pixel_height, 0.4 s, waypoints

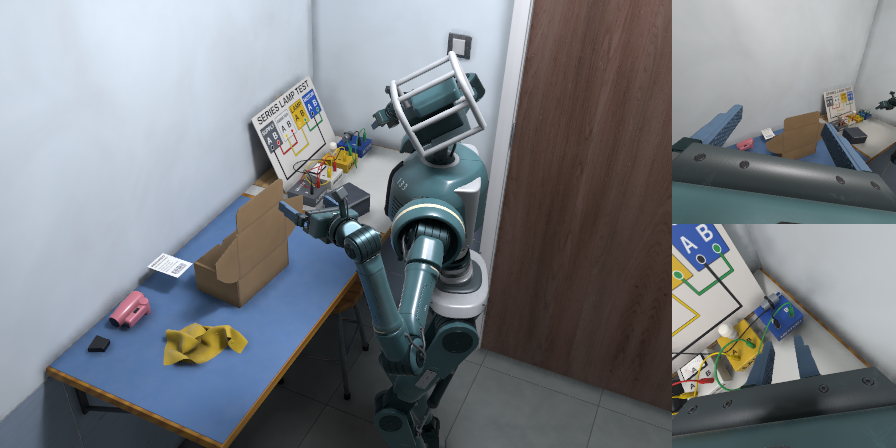R 156 1291 2467, -37 72 59, 84 -1 55, 28. L -70 910 1360, -59 7 81, 79 25 55, 110. Base. Camera 1460, 0 58 82, 100 0 0

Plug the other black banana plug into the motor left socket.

R393115220500500500500 L305203550 B500500500
